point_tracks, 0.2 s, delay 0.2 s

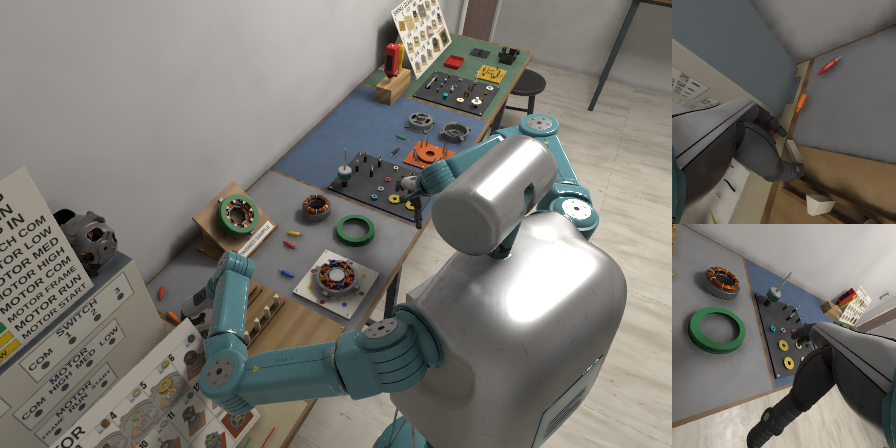R 202 -42 1356, 0 70 71, -25 -69 68, 96, tips 15 -32 111, 21 125 112, 4 125 112. L -330 248 1213, 0 70 72, 96 -21 20, 33, tips 15 -14 124, 15 -80 125, 6 -44 74. Base. Camera 1062, 0 -70 -71
0: (412.1, 174.7, 1.271)
1: (414.7, 222.1, 1.317)
2: (400.3, 194.4, 1.396)
3: (0.015, -0.032, 0.111)
4: (0.021, 0.125, 0.112)
5: (0.004, 0.125, 0.112)
10: (193.2, 293.5, 1.127)
11: (214.1, 319.3, 1.219)
12: (192.7, 324.6, 1.208)
13: (0.015, -0.014, 0.124)
14: (0.015, -0.080, 0.125)
15: (0.006, -0.044, 0.074)
base: (0.000, 0.000, 0.000)

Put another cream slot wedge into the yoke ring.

0: (412.0, 174.8, 1.271)
1: (414.7, 222.2, 1.317)
2: (400.2, 194.5, 1.396)
10: (194.2, 295.0, 1.130)
11: (213.1, 321.0, 1.221)
12: (195.3, 325.6, 1.212)
13: (0.015, -0.022, 0.124)
14: (0.015, -0.072, 0.125)
